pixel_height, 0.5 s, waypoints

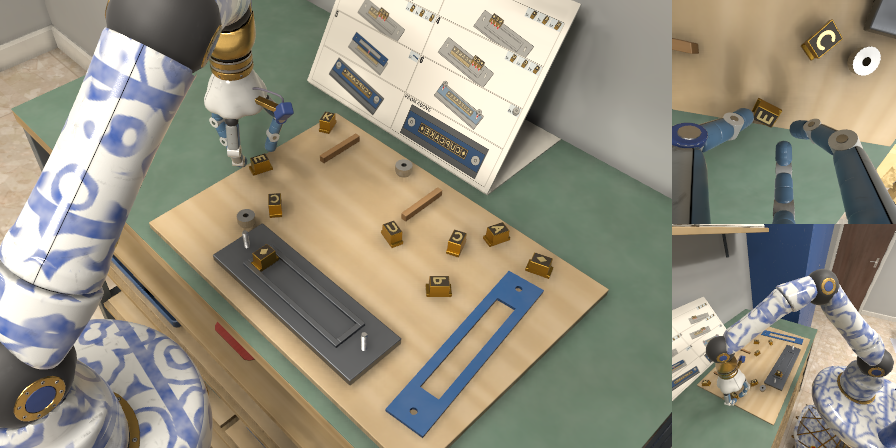R -160 719 849, -2 100 0, -91 -2 -41, 34, tips 0 -43 147, 14 8 147, -14 8 147. Base. Camera 778, -2 72 69, 100 2 0

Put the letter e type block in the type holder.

R248153050501501500501t500500500i500501500m499501500 B500500500
